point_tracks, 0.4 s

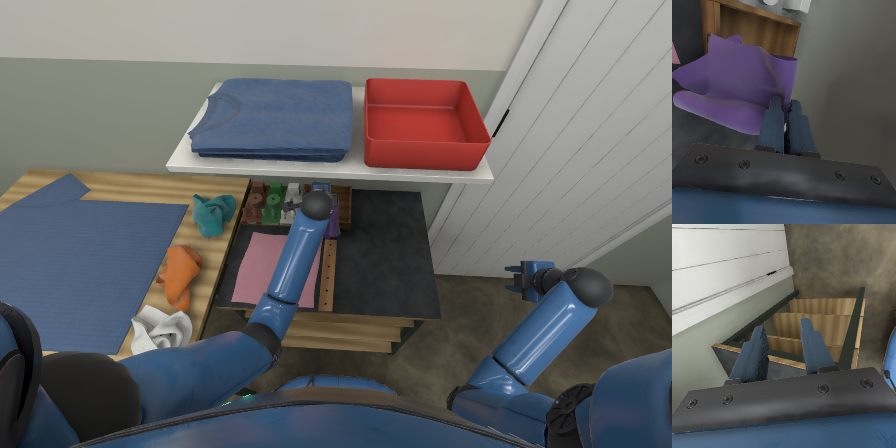R 480 148 735, 3 12 99, -4 99 -12, 38. L -37 -87 833, 3 -21 98, 2 -98 -22, 9. Head 3 54. Camera 794, 0 -58 -81
0: (544.1, 281.3, 0.616)
1: (511.1, 266.4, 0.739)
2: (511.9, 288.3, 0.731)
10: (319.5, 199.9, 0.715)
11: (322.9, 190.1, 0.830)
12: (322.8, 199.4, 0.836)
head: (0.051, 0.950)

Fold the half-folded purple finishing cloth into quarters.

0: (544.2, 281.3, 0.616)
1: (511.1, 266.4, 0.739)
2: (511.9, 288.3, 0.731)
10: (320.1, 186.8, 0.745)
11: (323.6, 179.0, 0.859)
12: (323.4, 187.6, 0.865)
head: (0.053, 0.949)
